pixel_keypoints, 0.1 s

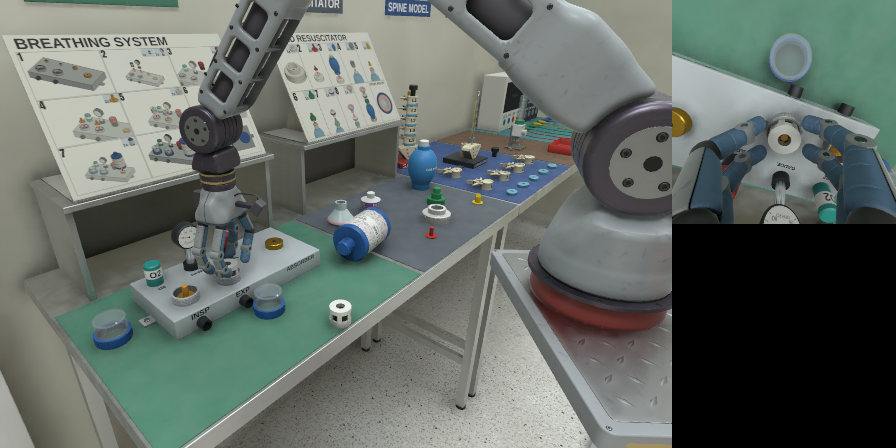R -203 70 783, 0 91 42, -37 39 -85, 39, tips 19 -27 146, 18 28 146, -18 29 146, -18 -29 146. Base. Camera 472, 0 -91 -42

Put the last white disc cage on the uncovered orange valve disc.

R394451491410531495390553488t500499500i500501500m500499500r500500500 B500500500
